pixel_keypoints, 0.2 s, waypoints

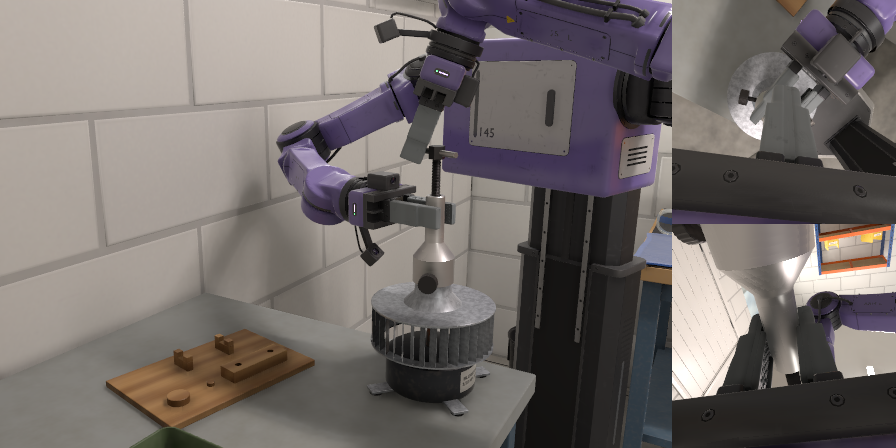R 137 -12 824, 72 16 -68, 70 -18 69, 24. L 102 -95 817, -32 90 30, 22 -24 95, 0. Camera 440, 0 -97 -24

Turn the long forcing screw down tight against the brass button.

R533467499593489503609482495 L634259526600387525599390525
